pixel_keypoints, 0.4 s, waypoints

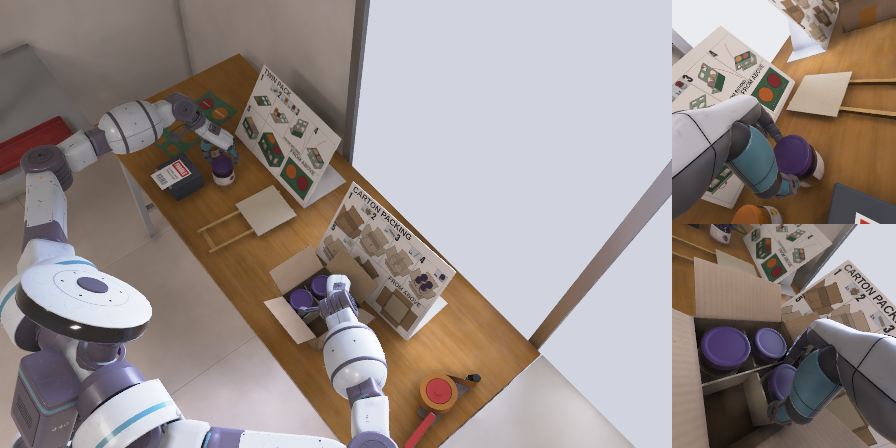R 1 240 1897, 1 53 85, 11 -84 53, 45, tips 22 14 153, 23 103 155, 9 56 79. L -392 -219 2177, -5 54 84, -99 -12 2, 38, tips 21 -18 153, 21 -99 154, 8 -54 88. Base. Camera 1828, 5 -54 -84

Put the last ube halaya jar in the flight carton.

R499589496498628497501603495t500500500i500499500m500500500 L382368497380400497392403497t503465492i505534493m500500494 B500500500
